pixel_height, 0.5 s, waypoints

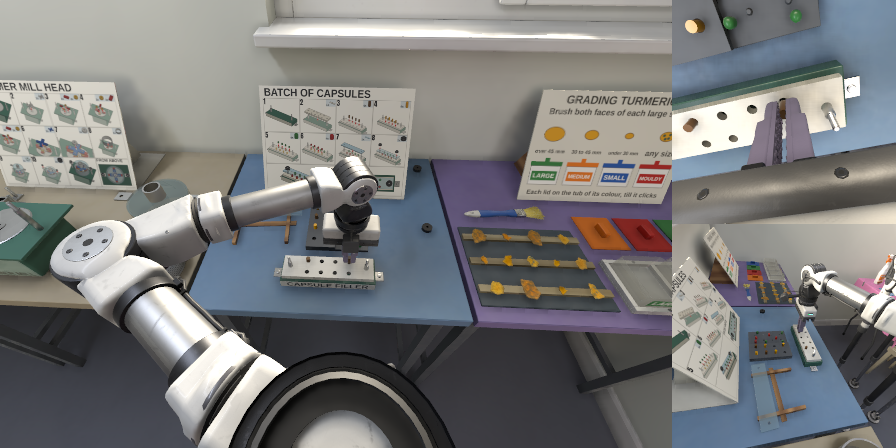R 31 533 360, 0 100 0, 100 0 -5, 6. Base. Camera 593, 0 76 65, 100 0 0

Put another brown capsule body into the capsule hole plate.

R348258049500500500497
